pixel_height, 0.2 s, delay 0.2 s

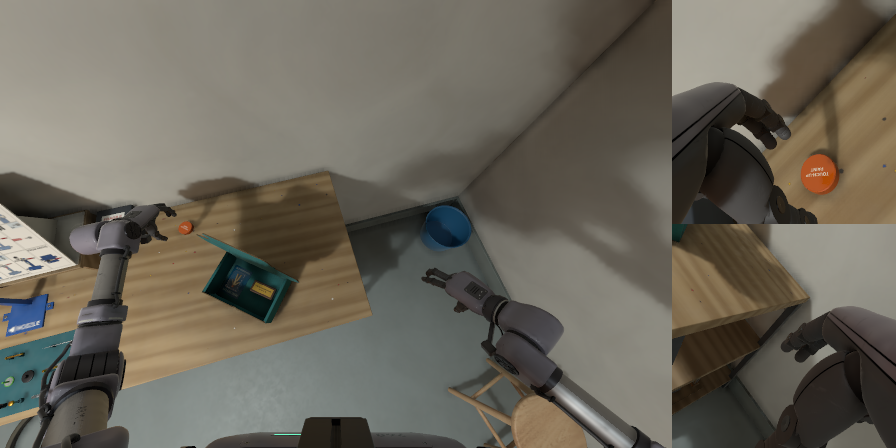R 300 698 63, -8 99 8, -64 -11 76, 96, tips 15 -13 123, 26 105 124, 5 106 125, -11 40 67, -27 38 59. L -569 750 285, 1 100 0, 1 0 -100, 71, tips 14 -4 124, 24 -90 125, 5 -90 125, -11 -40 66, -27 -38 59. Base. Head 0 69. Camera 851, 0 93 36, 100 0 0

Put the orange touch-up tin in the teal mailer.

R441292153500500500500t500500500i500500500m500500500r500500500l500500500 L172224081500500501501t500500500i500500500m500500500r500500499 B500500500 E500500
